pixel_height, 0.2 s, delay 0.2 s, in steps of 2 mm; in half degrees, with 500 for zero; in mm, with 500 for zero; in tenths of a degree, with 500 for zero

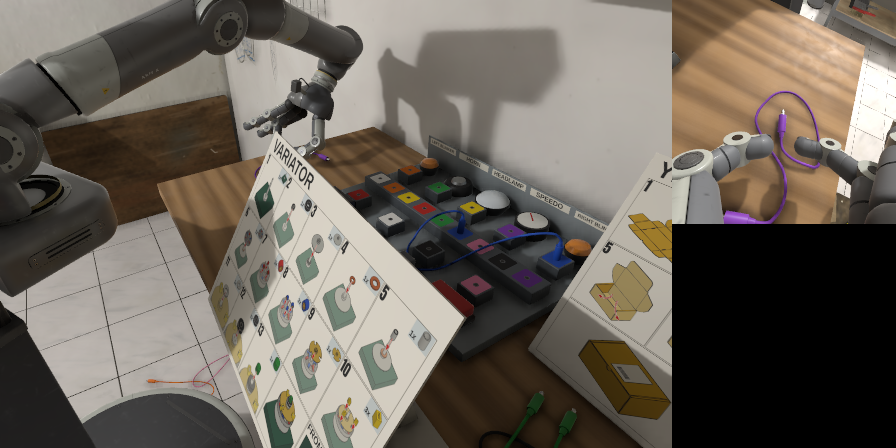R -140 482 1040, -51 75 -43, -76 -15 64, 22, tips 0 -24 158, 30 123 159, 0 21 160, -30 125 157. Base. Camera 1384, -2 56 83, 100 4 0

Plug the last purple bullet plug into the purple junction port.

R279167434500501500500t500500500i500502498m500500500r500500501
